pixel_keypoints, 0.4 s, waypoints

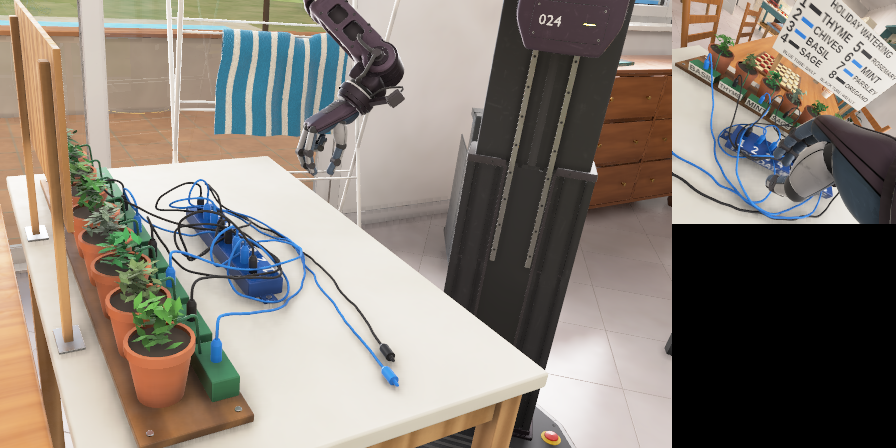R -24 -95 1091, -10 96 27, -92 1 -38, 19, tips 13 24 104, 20 55 105, 5 55 105, -8 34 55, -18 33 50. Base. Camera 536, 9 -91 -40

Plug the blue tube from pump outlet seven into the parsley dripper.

R512381422525497408502500396t500500500i500499500m500500500r500500500l500500500
